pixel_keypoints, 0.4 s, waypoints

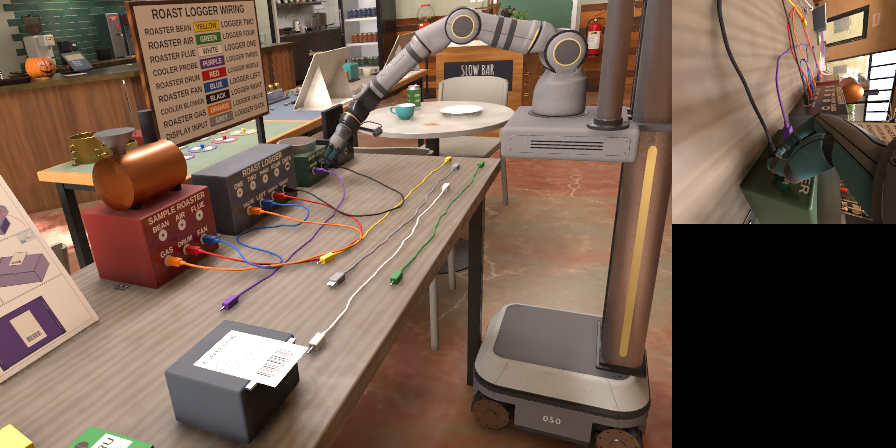R -23 -172 1507, -43 73 53, -40 37 -84, 2, tips 16 29 104, 14 49 105, 5 38 53. Base. Camera 448, -8 -92 -37

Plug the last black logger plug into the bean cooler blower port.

R506357505489407503487409508t499525488i504474486m500499501 B500500500
